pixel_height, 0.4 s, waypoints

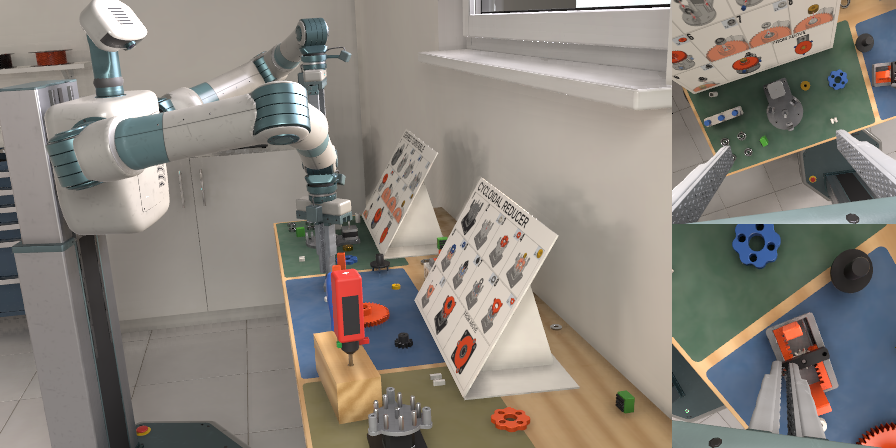R -56 566 1606, 0 100 0, 80 0 -60, 8. L -64 295 1930, 0 100 -1, -8 -1 -100, 128. Base. Camera 606, -2 28 96, 100 6 0

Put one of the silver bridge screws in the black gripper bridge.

R327268037500500500493 L318131311500500500500 B500500500
